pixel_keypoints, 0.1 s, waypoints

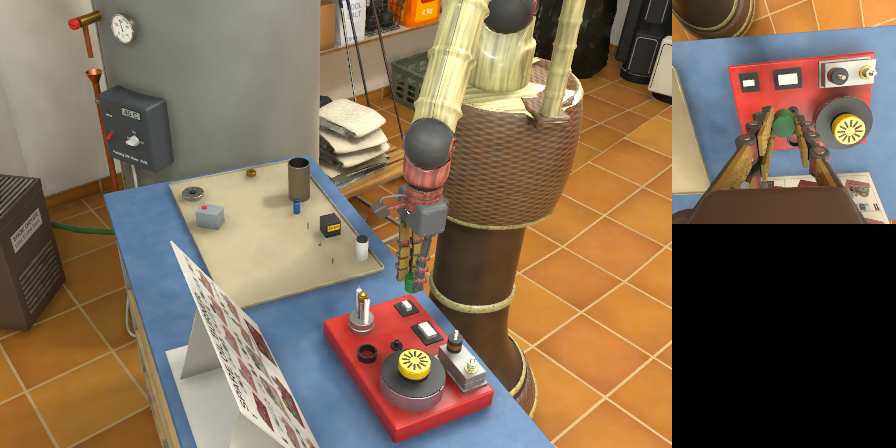R 144 96 1265, -2 82 58, 39 54 -75, 25. Base. Camera 997, 2 -82 -57

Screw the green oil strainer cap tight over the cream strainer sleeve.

R599512478586583475599600482 B501500500
